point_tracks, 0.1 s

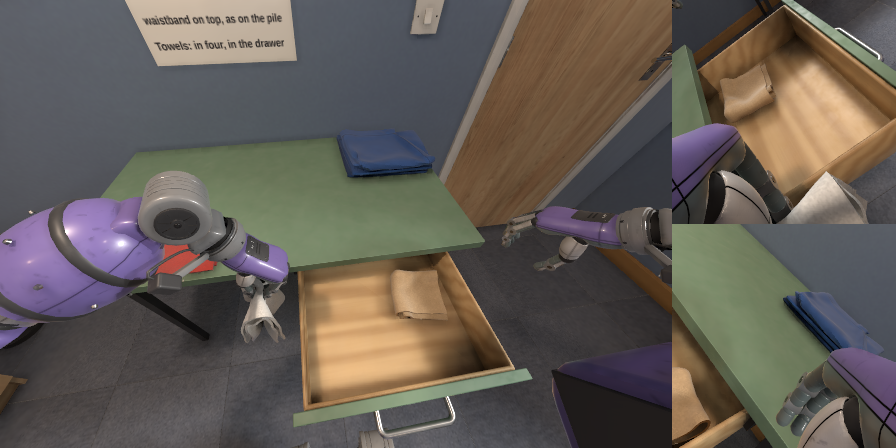R 377 57 448, -5 60 80, -55 -68 48, 50, tips 15 14 124, 21 79 125, 4 80 126, -12 80 122. L -138 129 422, -27 67 69, -95 -7 -30, 6, tips 15 -30 126, 19 -50 125, 4 -51 126, -13 -47 122. Base. Head -9 49. Camera 1246, 0 -66 -75
0: (578.5, 213.4, 0.352)
1: (541.1, 265.0, 0.431)
2: (507.5, 238.9, 0.465)
3: (0.015, 0.014, 0.124)
4: (0.021, 0.079, 0.125)
5: (0.004, 0.080, 0.126)
6: (-0.012, 0.080, 0.122)
10: (265.2, 255.3, 0.339)
11: (254.5, 291.5, 0.419)
12: (268.8, 291.3, 0.426)
13: (0.015, -0.030, 0.126)
14: (0.019, -0.050, 0.125)
15: (0.004, -0.051, 0.126)
16: (-0.013, -0.047, 0.122)
base: (0.000, 0.000, 0.000)
head: (-0.152, 0.851)

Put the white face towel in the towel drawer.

0: (578.6, 213.4, 0.352)
1: (541.2, 265.1, 0.431)
2: (507.4, 238.9, 0.465)
10: (273.3, 263.3, 0.357)
11: (259.9, 296.5, 0.435)
12: (270.7, 296.4, 0.442)
13: (0.018, -0.057, 0.116)
14: (0.019, -0.037, 0.120)
15: (0.005, -0.042, 0.122)
